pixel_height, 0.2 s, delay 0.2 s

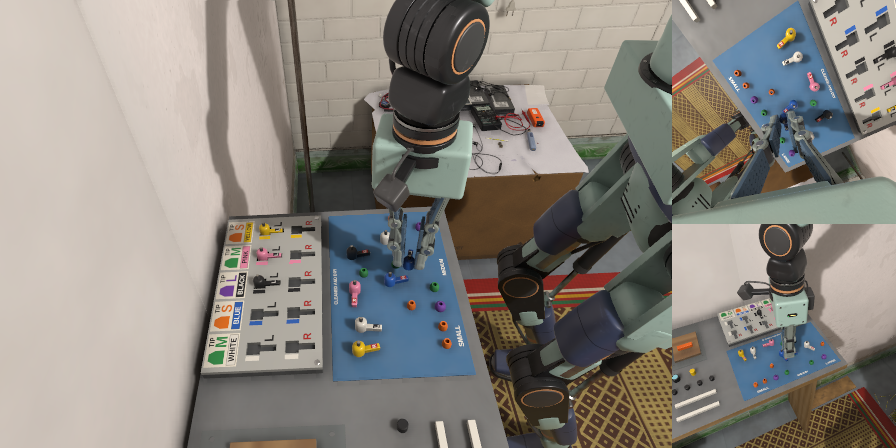R 77 458 395, 0 100 1, -98 0 22, 14. Base. Camera 514, -3 72 70, 100 4 0

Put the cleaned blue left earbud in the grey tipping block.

R335263069500572500496
